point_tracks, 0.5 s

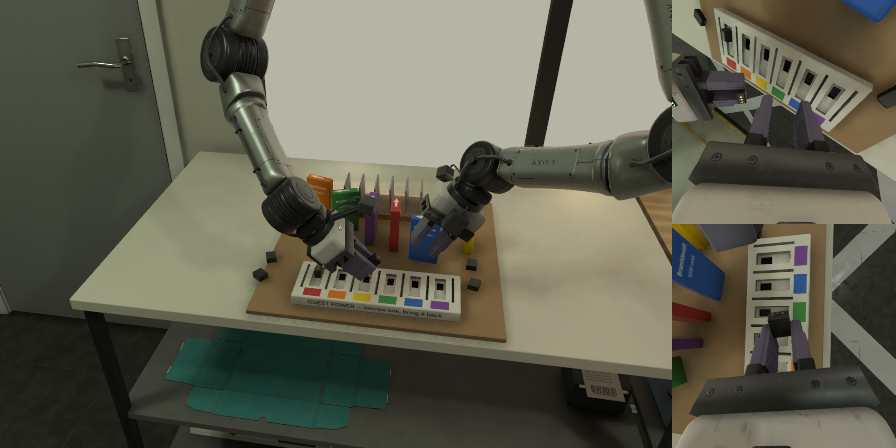R 48 72 995, 71 59 38, -1 55 -83, 19. L 160 33 997, -53 72 46, 85 49 21, 29. Base. Camera 692, -1 -84 -54
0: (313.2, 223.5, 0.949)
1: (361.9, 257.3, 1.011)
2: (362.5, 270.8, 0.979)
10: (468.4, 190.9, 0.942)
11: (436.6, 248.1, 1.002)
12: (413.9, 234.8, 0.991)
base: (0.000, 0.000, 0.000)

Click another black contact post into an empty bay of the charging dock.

0: (315.9, 223.6, 0.949)
1: (365.3, 260.2, 1.002)
2: (365.7, 267.0, 0.986)
10: (446.9, 202.7, 0.927)
11: (402.6, 253.7, 0.982)
12: (383.3, 237.3, 0.964)
